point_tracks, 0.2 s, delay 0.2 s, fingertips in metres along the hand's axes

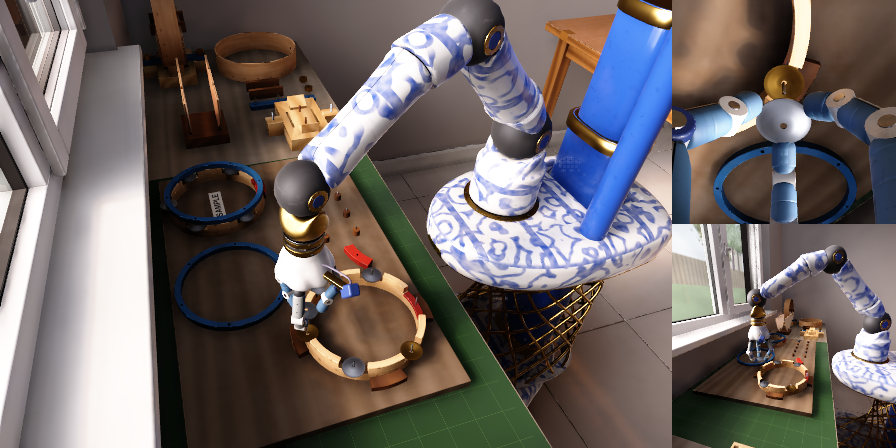R -49 141 818, -2 75 66, -95 20 -25, 33, tips 0 -25 147, 20 12 147, -22 12 146. Base. Camera 758, 1 -75 -67
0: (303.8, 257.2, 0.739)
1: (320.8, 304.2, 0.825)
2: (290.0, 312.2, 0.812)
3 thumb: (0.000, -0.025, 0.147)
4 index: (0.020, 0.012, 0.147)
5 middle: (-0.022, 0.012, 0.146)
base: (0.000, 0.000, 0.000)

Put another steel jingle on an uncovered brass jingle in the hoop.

0: (305.1, 272.3, 0.758)
1: (317.5, 317.8, 0.842)
2: (295.7, 323.6, 0.833)
3 thumb: (0.000, -0.023, 0.147)
4 index: (0.017, 0.010, 0.145)
5 middle: (-0.018, 0.010, 0.145)
